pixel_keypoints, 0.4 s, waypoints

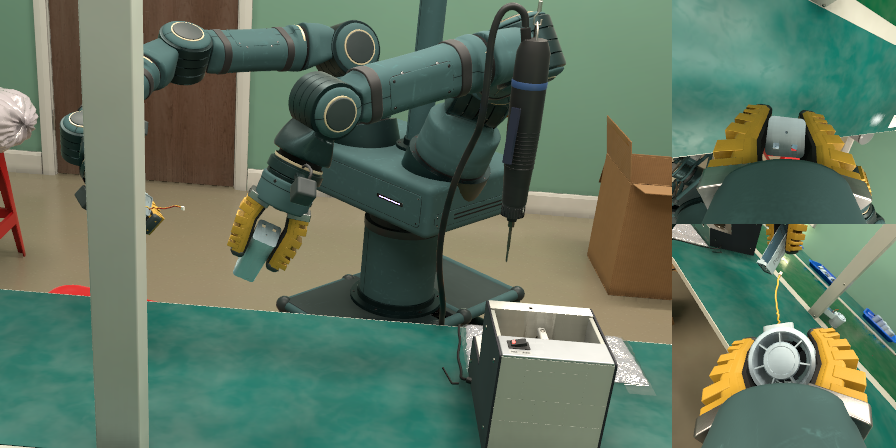R -287 -15 1252, 53 60 -60, -50 -36 -79, 51. L -95 34 1085, -42 89 16, -91 -40 -13, 27. Camera 615, 7 -92 -38

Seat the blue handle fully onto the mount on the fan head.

R267412500312494497283470503 L442393465381491497398503502
